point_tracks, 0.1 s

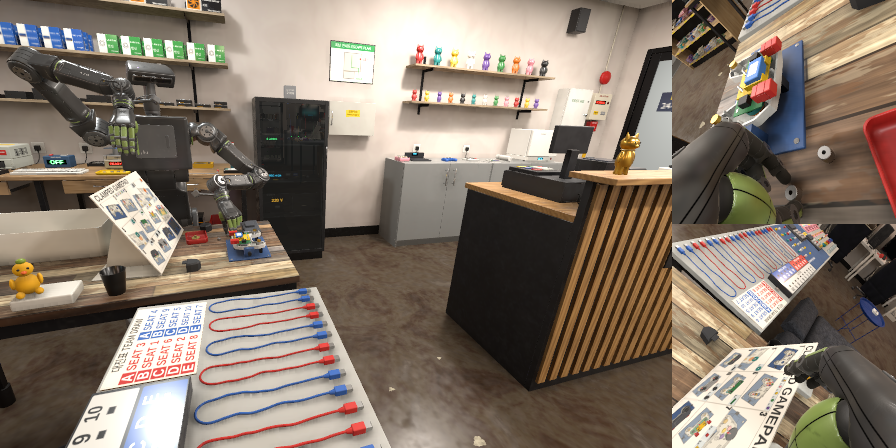R -715 -263 1105, -4 95 32, 41 31 -86, 96, tips 15 -12 123, 21 106 124, 4 106 125, -13 107 122, -28 104 102. L -457 40 1339, -3 95 32, -71 -25 66, 7, tips 15 -32 124, 15 -65 126, 6 -43 75, -10 -40 66, -21 -39 60. Base. Camera 1244, 4 -95 -32
0: (125.9, 112.0, 1.067)
1: (134.0, 146.4, 1.155)
2: (129.2, 150.0, 1.056)
3: (0.015, -0.012, 0.123)
4: (0.021, 0.106, 0.124)
5: (0.004, 0.106, 0.125)
6: (-0.013, 0.107, 0.122)
7: (-0.028, 0.104, 0.102)
10: (225.5, 205.2, 1.300)
11: (226.2, 231.5, 1.348)
12: (229.3, 233.2, 1.330)
13: (0.015, -0.032, 0.124)
14: (0.015, -0.065, 0.126)
15: (0.006, -0.043, 0.075)
16: (-0.010, -0.040, 0.066)
17: (-0.021, -0.039, 0.060)
base: (0.000, 0.000, 0.000)

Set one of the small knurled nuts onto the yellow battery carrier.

0: (125.8, 112.0, 1.067)
1: (134.0, 146.4, 1.155)
2: (129.2, 150.0, 1.056)
10: (225.5, 206.0, 1.302)
11: (226.4, 232.3, 1.349)
12: (229.0, 233.7, 1.334)
13: (0.015, -0.035, 0.124)
14: (0.015, -0.060, 0.126)
16: (-0.010, -0.041, 0.066)
